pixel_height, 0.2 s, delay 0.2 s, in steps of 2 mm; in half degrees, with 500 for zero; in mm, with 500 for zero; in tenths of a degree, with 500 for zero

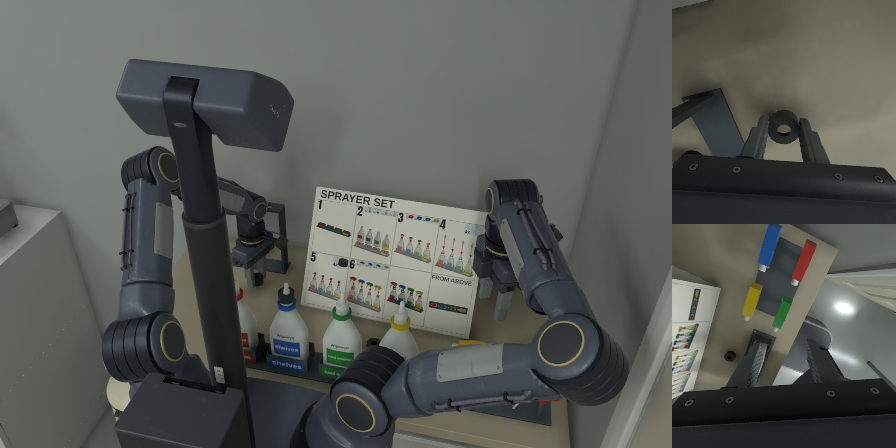R 283 753 832, 0 100 0, 23 0 -97, 52. L -213 1012 1218, 0 100 0, -54 0 -84, 34. Base. Camera 1891, 0 57 82, 100 1 0

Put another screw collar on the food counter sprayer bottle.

R492302569 L267271471500461500466 B500500500
